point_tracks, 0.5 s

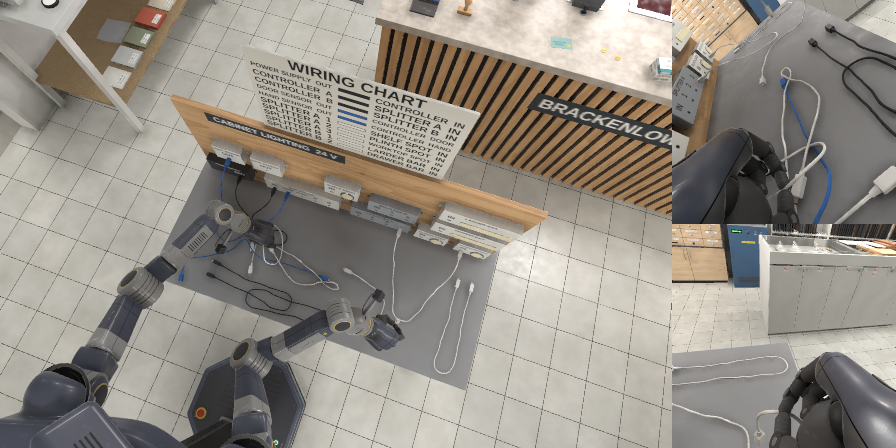R 171 296 1204, 38 -4 92, 64 73 -24, 0, tips 18 38 106, 19 50 108, 7 45 63, -10 43 56, -22 42 51. L -243 69 1411, -1 31 95, -97 -24 7, 0, tips 18 -37 107, 20 -51 108, 6 -45 63, -10 -43 56, -22 -42 51. Base. Camera 1402, 0 -31 -95
0: (382.1, 335.9, 1.094)
1: (391.1, 321.3, 1.207)
2: (395.7, 326.6, 1.202)
3: (0.018, 0.038, 0.106)
4: (0.019, 0.050, 0.108)
5: (0.007, 0.045, 0.063)
6: (-0.010, 0.043, 0.056)
7: (-0.022, 0.042, 0.051)
10: (258.4, 233.2, 1.297)
11: (261.6, 242.4, 1.411)
12: (267.2, 243.8, 1.410)
13: (0.018, -0.037, 0.107)
14: (0.020, -0.051, 0.108)
15: (0.006, -0.045, 0.063)
16: (-0.010, -0.043, 0.056)
17: (-0.022, -0.042, 0.051)
base: (0.000, 0.000, 0.000)

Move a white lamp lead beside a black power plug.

0: (394.2, 351.3, 1.173)
1: (401.2, 336.0, 1.287)
2: (405.6, 340.9, 1.282)
3: (0.019, 0.044, 0.102)
4: (0.020, 0.044, 0.104)
5: (0.007, 0.044, 0.063)
7: (-0.021, 0.041, 0.051)
10: (258.3, 233.2, 1.297)
11: (261.5, 242.4, 1.411)
12: (267.2, 243.8, 1.410)
13: (0.018, -0.043, 0.104)
14: (0.021, -0.045, 0.105)
15: (0.006, -0.044, 0.063)
17: (-0.021, -0.041, 0.051)
